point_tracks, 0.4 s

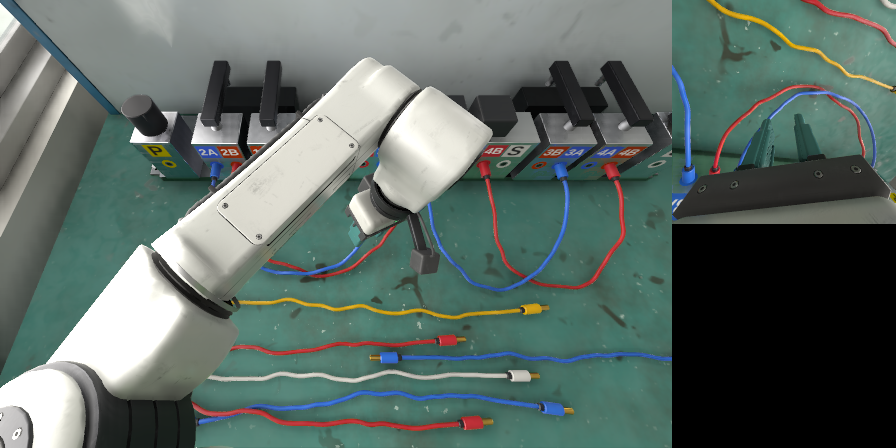R 50 13 461, -18 38 91, -87 38 -33, 30. Base. Head 0 67. Camera 543, 0 -39 -92
0: (392.1, 197.5, 0.352)
1: (377.9, 225.3, 0.469)
2: (352.6, 237.1, 0.453)
base: (0.000, 0.000, 0.000)
head: (-0.001, 1.171)

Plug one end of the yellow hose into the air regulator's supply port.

0: (385.7, 205.3, 0.349)
1: (368.7, 228.4, 0.467)
2: (349.1, 247.9, 0.447)
